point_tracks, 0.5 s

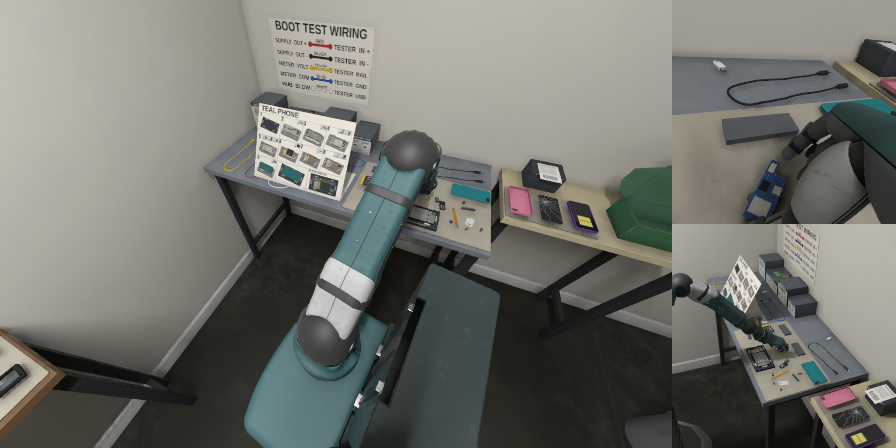R 330 -138 971, -20 22 96, 91 -32 26, 45, tips 15 6 125, 15 89 126, 6 44 75. Base. Head -59 50. Camera 1540, 0 -64 -77
0: (433.0, 177.4, 0.856)
1: (409.0, 191.6, 0.962)
2: (422.1, 187.0, 0.979)
3: (0.015, 0.006, 0.125)
4: (0.015, 0.089, 0.126)
5: (0.006, 0.044, 0.075)
base: (0.000, 0.000, 0.000)
head: (-1.035, 0.874)

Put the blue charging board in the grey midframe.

0: (432.8, 176.1, 0.863)
1: (407.8, 189.6, 0.969)
2: (422.8, 184.7, 0.988)
3: (0.015, -0.001, 0.124)
4: (0.015, 0.094, 0.125)
head: (-1.033, 0.875)
